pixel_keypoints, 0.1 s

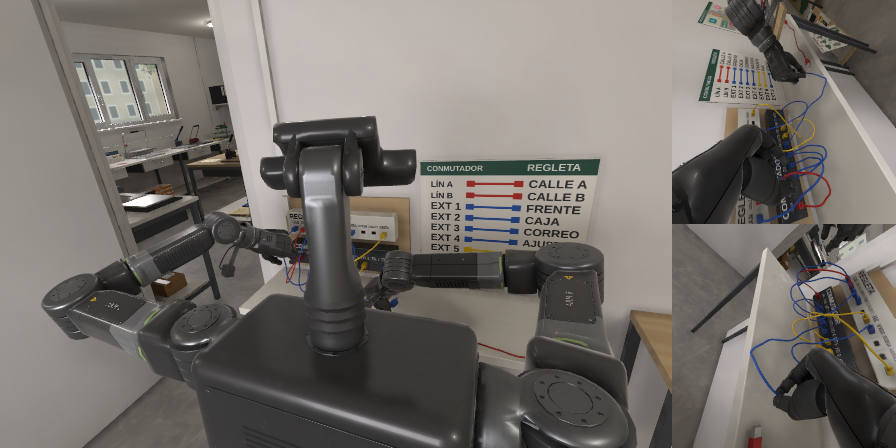R 130 236 913, 35 77 53, -62 -23 75, 0, tips 15 38 125, 17 51 125, 6 45 63, -10 43 56, -22 42 51. L -144 106 964, 12 47 87, -99 7 10, 9, tips 15 -30 124, 15 -64 125, 7 -44 75, -10 -40 66, -21 -39 60. Base. Camera 1456, -10 -93 -36

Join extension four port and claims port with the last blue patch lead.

R535586499550634501545629501t502521492i503482493m500500501r500500500l501499501 L437528500442555500455554500t500500500i499500500m500500500r500500500l500500500
